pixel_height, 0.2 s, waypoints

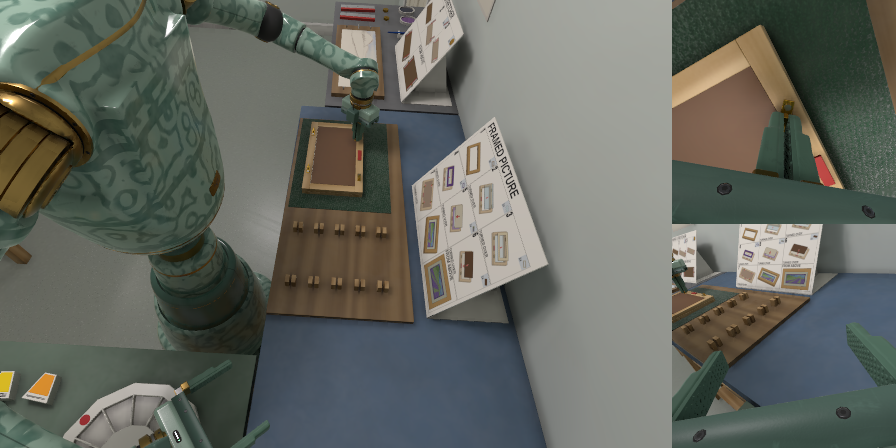R -128 660 134, 76 18 62, 63 -1 -78, 110. L 100 747 919, 0 100 0, 73 0 -69, 3. Base. Camera 799, 3 80 60, 100 -4 0

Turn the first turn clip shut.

R242395139 L355134053500542500497 B500499500
